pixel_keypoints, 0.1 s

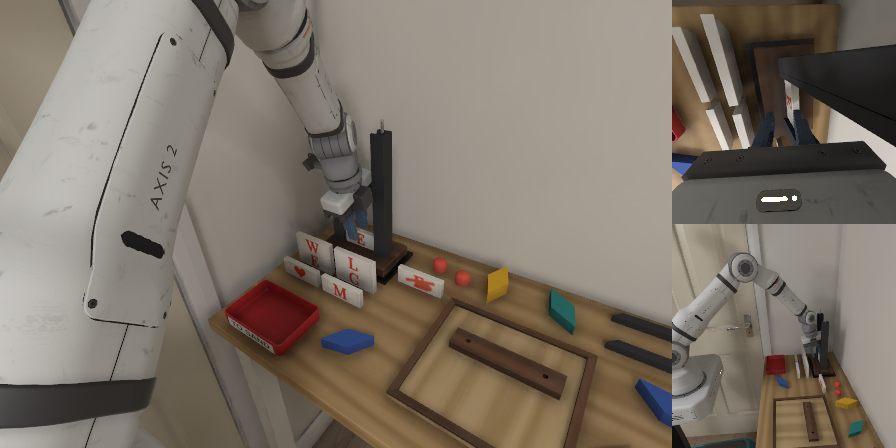R 46 9 784, 23 70 67, 58 -65 49, 26. Base. Camera 526, -8 -84 -54

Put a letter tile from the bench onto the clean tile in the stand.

R496450447502532447516510451 B500500500
